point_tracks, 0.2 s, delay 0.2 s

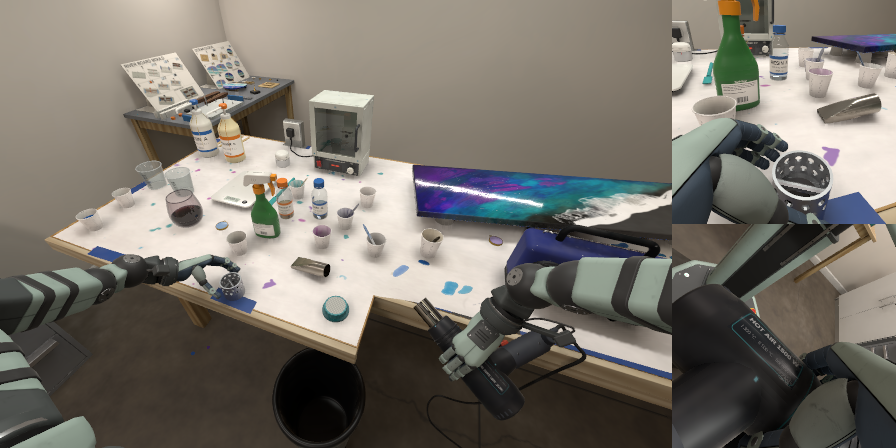R 249 261 541, 5 60 80, -79 52 -34, 60, tips 14 4 104, 18 82 106, 3 71 105, -12 68 104. L -274 143 701, 74 62 25, -28 62 -73, 71, tips 13 2 105, 18 -81 105, 3 -81 105, -11 -81 102. Base. Head 18 40. Camera 1468, 0 -76 -65
0: (487.6, 341.3, 0.446)
1: (476.4, 344.3, 0.555)
2: (450.5, 372.3, 0.528)
3: (0.014, 0.004, 0.104)
4: (0.018, 0.082, 0.106)
5: (0.003, 0.071, 0.105)
6: (-0.012, 0.068, 0.104)
10: (183.5, 251.4, 0.671)
11: (214.8, 294.8, 0.668)
12: (235.2, 266.8, 0.734)
13: (0.013, 0.002, 0.105)
14: (0.018, -0.081, 0.105)
15: (0.003, -0.081, 0.105)
16: (-0.011, -0.081, 0.102)
base: (0.000, 0.000, 0.000)
head: (0.312, 0.698)

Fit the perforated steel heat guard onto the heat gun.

0: (487.1, 340.9, 0.444)
1: (474.4, 346.3, 0.551)
2: (453.3, 369.3, 0.529)
3: (0.017, 0.056, 0.087)
4: (0.016, 0.058, 0.108)
5: (0.004, 0.059, 0.102)
6: (-0.011, 0.060, 0.103)
10: (189.2, 255.7, 0.675)
11: (220.4, 298.8, 0.672)
12: (240.1, 270.6, 0.738)
